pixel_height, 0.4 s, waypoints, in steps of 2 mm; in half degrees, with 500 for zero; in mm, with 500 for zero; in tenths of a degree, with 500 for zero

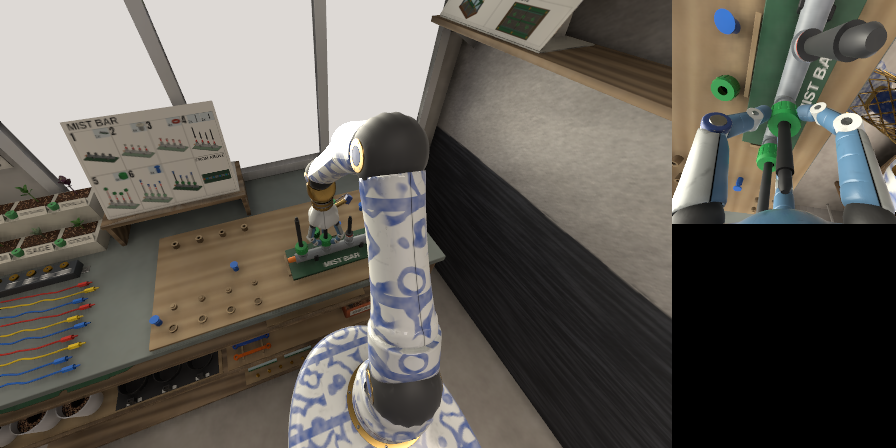R -33 654 515, 2 100 1, 13 1 -99, 32, tips 0 -24 145, 21 12 146, -20 12 146. Base. Camera 1515, 0 75 66, 100 0 0

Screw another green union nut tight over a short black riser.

R325237429500530500485t500511496i484491493m515492492
